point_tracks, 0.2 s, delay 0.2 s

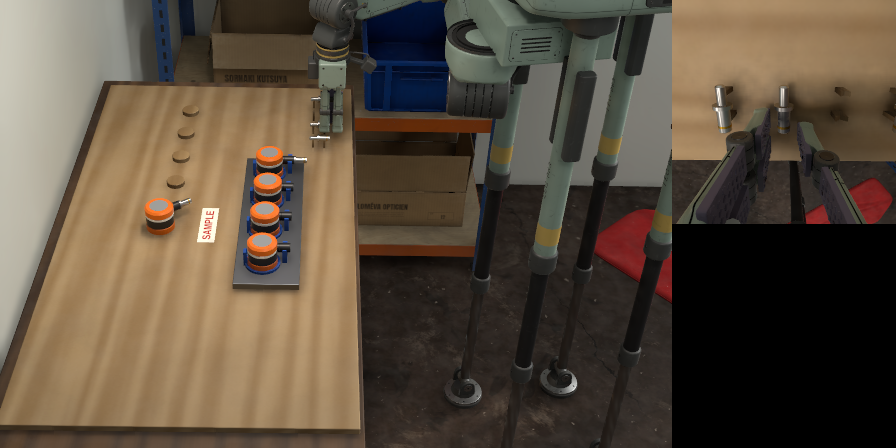R -10 -210 2053, -2 79 61, -1 -61 79, 23. Base. Camera 1932, 2 -79 -61
0: (331.2, 65.6, 1.980)
1: (330.0, 124.3, 2.036)
2: (330.0, 112.8, 2.070)
base: (0.000, 0.000, 0.000)

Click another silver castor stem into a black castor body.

0: (331.3, 65.6, 1.980)
1: (330.0, 121.2, 2.045)
2: (330.0, 115.8, 2.061)
